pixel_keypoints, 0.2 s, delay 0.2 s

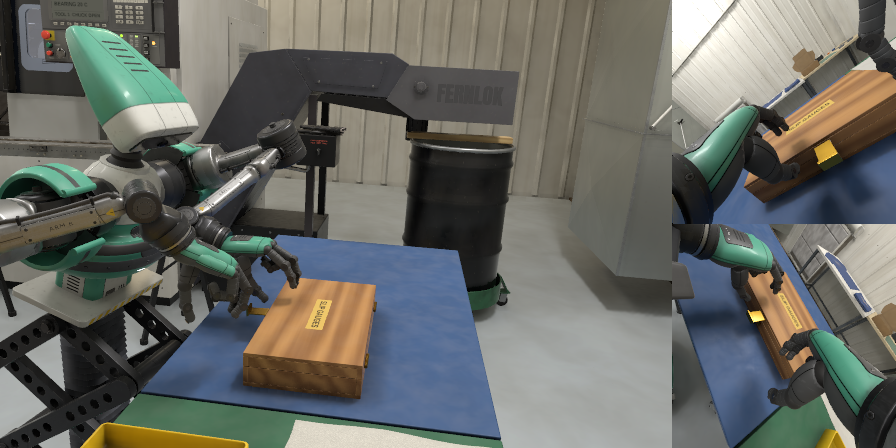R -201 142 887, -5 96 27, 88 -8 47, 56, tips 15 11 124, 23 82 125, 6 82 125, -10 40 66, -21 39 60. L -114 126 1065, 50 86 13, -85 45 28, 55, tips 15 -13 125, 24 -83 126, 7 -82 126, -10 -40 66, -21 -39 60. Base. Camera 1344, 5 -96 -27

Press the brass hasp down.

R376522500355633502398623499t500500500i500500500m500500500r500500500l500500500 L396505475417599464446569448t500501500i500500500m499499500l499500500 B500500500
